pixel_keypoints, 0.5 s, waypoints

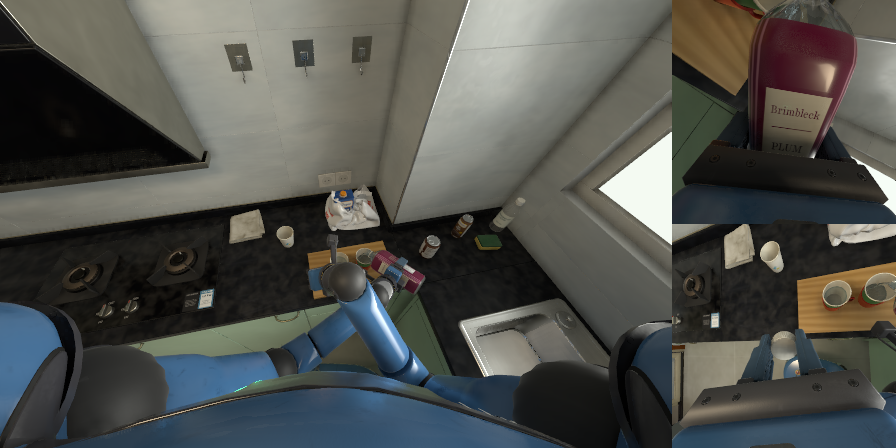R -53 144 652, -34 14 93, 93 -13 36, 33. L 235 172 841, 53 -19 83, 31 -86 -40, 73. Base. Head 2 53. Camera 915, 0 -61 -80

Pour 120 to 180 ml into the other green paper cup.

R494577499473575502488570497 L551591509566558512555581510 B500500500
